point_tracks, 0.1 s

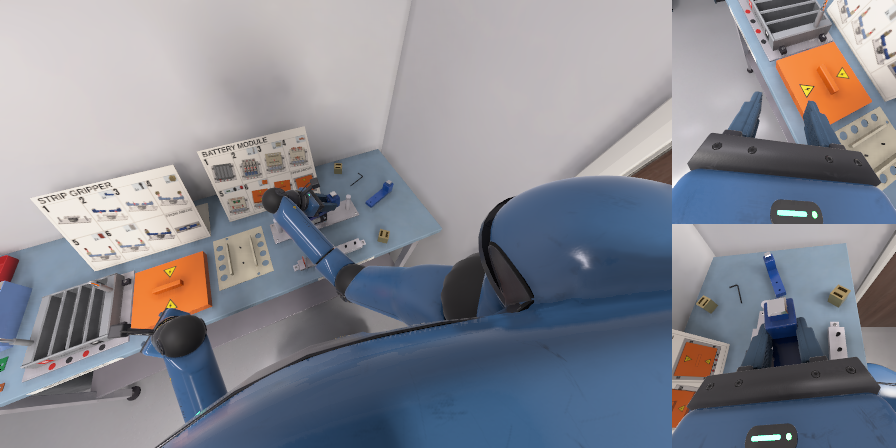R -23 -77 810, 68 -4 73, 55 70 -47, 36. L -457 272 574, -73 25 64, 19 -82 54, 59. Base. Camera 809, 0 -55 -83
0: (302.5, 200.7, 0.722)
1: (324.6, 196.7, 0.823)
2: (332.8, 206.8, 0.796)
10: (168.5, 331.7, 0.498)
11: (165.8, 313.0, 0.596)
12: (146.7, 346.2, 0.553)
base: (0.000, 0.000, 0.000)

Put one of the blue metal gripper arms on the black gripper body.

0: (301.1, 202.9, 0.741)
1: (326.7, 203.5, 0.830)
2: (329.1, 207.3, 0.820)
10: (168.3, 331.7, 0.498)
11: (165.7, 313.0, 0.596)
12: (146.5, 346.2, 0.553)
